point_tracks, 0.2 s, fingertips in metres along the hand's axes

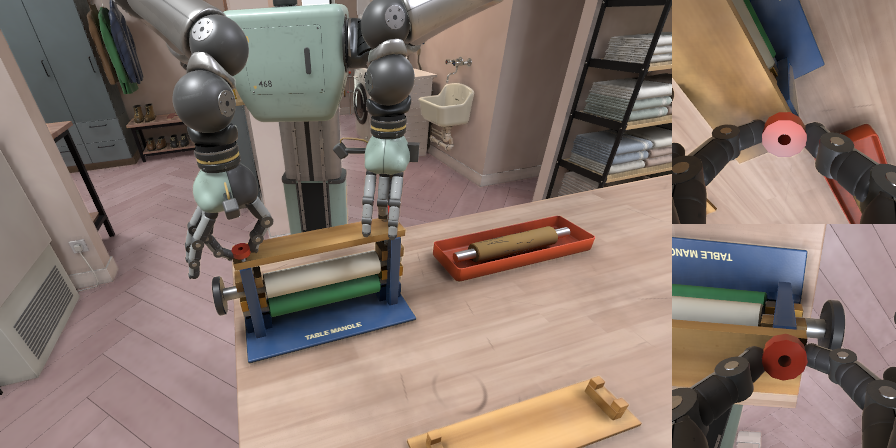R -158 40 580, 6 85 52, -90 27 -34, 20, tips 0 -20 144, 23 78 145, 0 19 146, -23 78 145. L 96 -29 675, 5 86 52, 26 -51 82, 21, tips 0 20 144, 23 -78 145, 0 -18 146, -23 -78 145. Base. Camera 544, -5 -85 -52
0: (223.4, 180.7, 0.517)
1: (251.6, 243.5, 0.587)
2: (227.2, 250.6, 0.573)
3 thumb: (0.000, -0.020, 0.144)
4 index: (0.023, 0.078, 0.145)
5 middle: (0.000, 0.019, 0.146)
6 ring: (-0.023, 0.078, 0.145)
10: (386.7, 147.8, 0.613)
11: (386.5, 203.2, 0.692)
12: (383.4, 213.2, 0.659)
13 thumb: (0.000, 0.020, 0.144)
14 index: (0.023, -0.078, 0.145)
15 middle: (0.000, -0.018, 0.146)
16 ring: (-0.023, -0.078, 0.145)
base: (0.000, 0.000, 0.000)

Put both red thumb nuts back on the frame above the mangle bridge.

0: (223.7, 182.8, 0.520)
1: (247.6, 248.3, 0.583)
2: (232.2, 248.9, 0.584)
3 thumb: (0.000, 0.002, 0.135)
5 middle: (0.000, -0.015, 0.129)
10: (387.0, 149.4, 0.615)
11: (388.9, 206.7, 0.685)
12: (381.2, 212.0, 0.669)
13 thumb: (0.000, -0.002, 0.135)
15 middle: (0.000, 0.015, 0.129)
